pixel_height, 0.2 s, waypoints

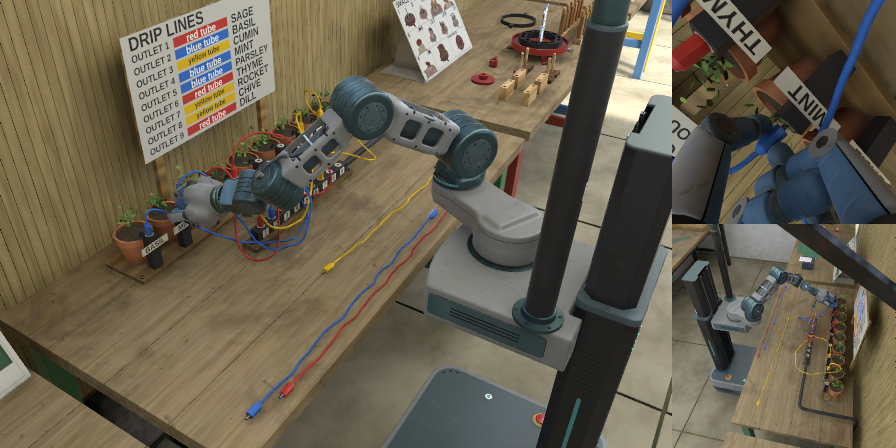R -364 795 1182, -74 47 48, -53 4 -85, 3, tips 0 -28 162, -17 0 122, 0 -6 143, 23 0 94. Base. Camera 916, -1 58 82, 100 1 0

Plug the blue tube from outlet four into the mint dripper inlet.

R175208121500500500497t500522490i494500490m500491492r501500505 B500500500
